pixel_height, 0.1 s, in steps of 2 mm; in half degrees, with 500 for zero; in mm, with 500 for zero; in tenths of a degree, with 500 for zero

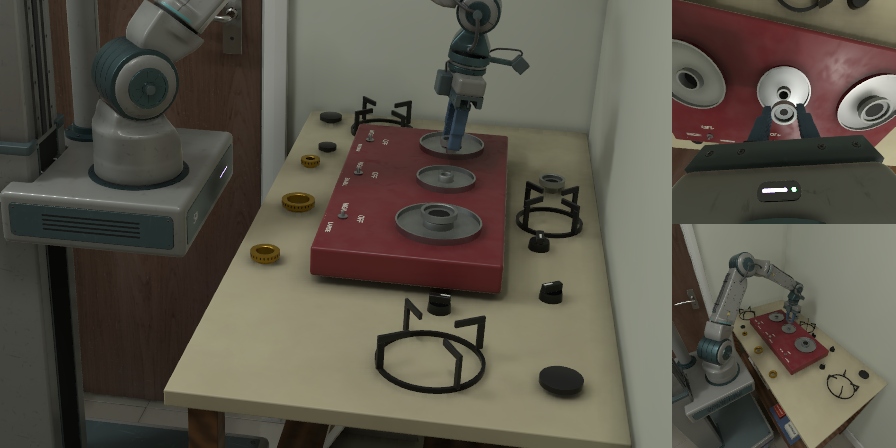R 219 665 1774, -12 99 -2, 11 -1 -99, 35. Base. Camera 1627, 1 42 91, 100 -3 0

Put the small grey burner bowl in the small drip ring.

R450139479500500500490 B500500500
